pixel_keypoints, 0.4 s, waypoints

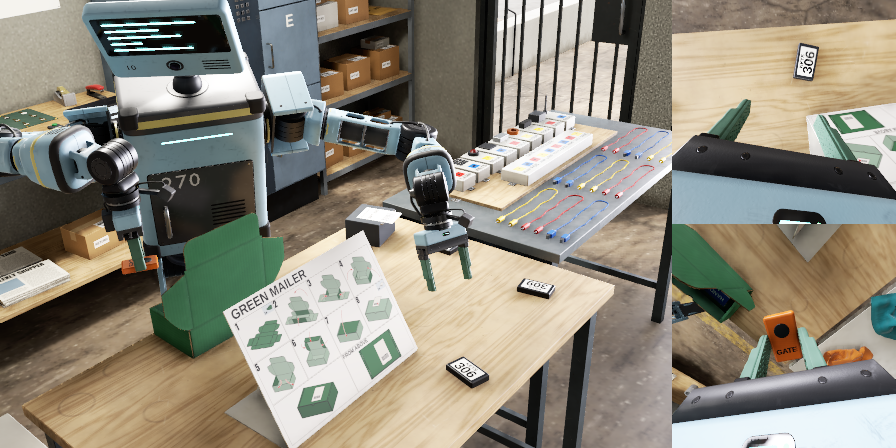R -387 69 1472, 11 88 46, 28 42 -87, 39. L 255 125 1676, 22 97 11, -87 24 -43, 89. Base. Camera 1021, -5 -90 -44

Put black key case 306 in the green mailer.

R289469500303541498305560502 L612588452607682447646656451 B500500500
